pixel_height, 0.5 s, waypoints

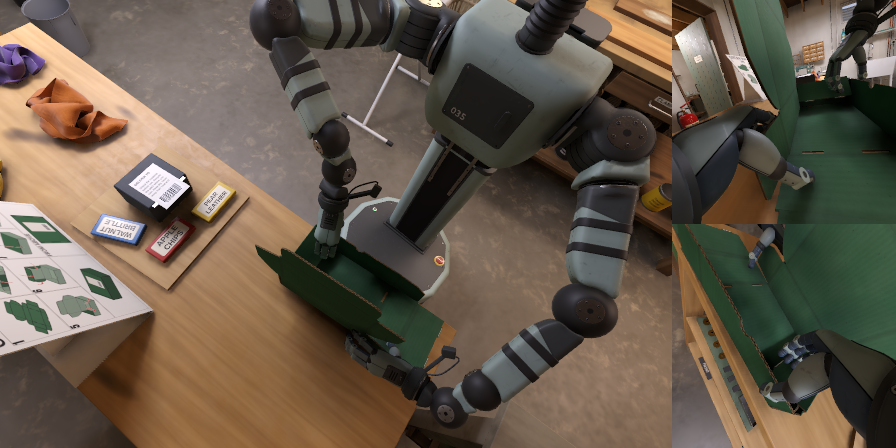R 75 744 323, 10 99 9, -24 11 -97, 43, tips 13 11 105, 18 67 105, 3 67 105, -11 67 102. L 164 776 111, -23 67 71, 94 35 -3, 75, tips 13 2 104, 18 -82 106, 3 -89 105, -11 -90 102. Base. Camera 805, 10 89 44, 99 -11 0

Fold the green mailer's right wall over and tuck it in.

R329243060498497500500t499501499i500500500m500499500r499501500 L370336024499502501499t492502499i501508502m500500500r500500500 B500500500
